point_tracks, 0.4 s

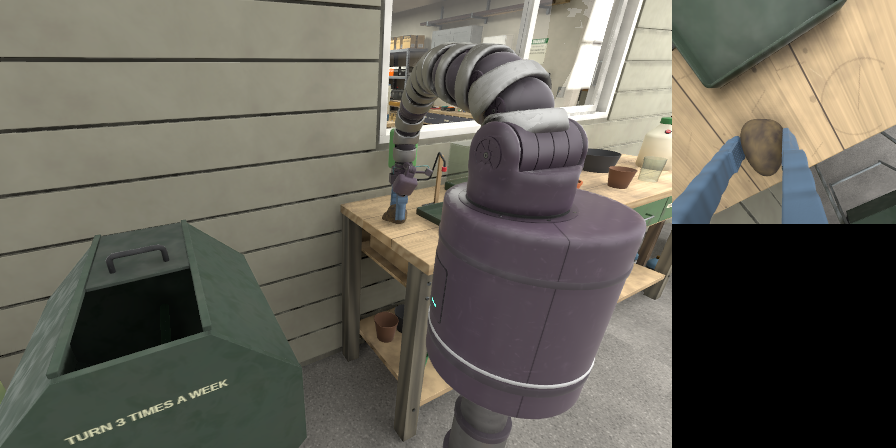R 244 -29 1290, 1 91 41, 10 41 -91, 66. Camera 545, -1 -91 -41
0: (400.9, 185.4, 1.241)
1: (395.7, 211.1, 1.329)
2: (401.8, 219.8, 1.251)

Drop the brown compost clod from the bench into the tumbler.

0: (402.3, 168.2, 1.213)
1: (397.0, 195.7, 1.300)
2: (403.1, 203.3, 1.226)
